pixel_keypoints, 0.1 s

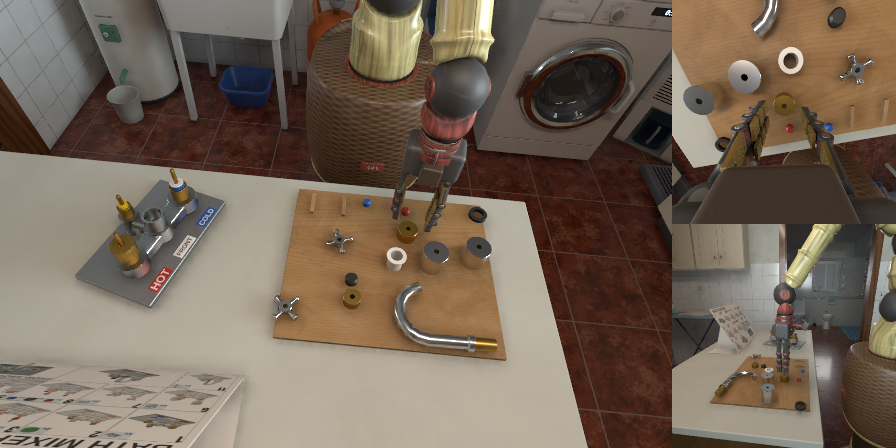R 147 -20 781, -6 59 80, -97 -23 10, 49. Camera 686, 5 -60 -80

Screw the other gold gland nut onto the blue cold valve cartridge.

R590419504593490503558479503
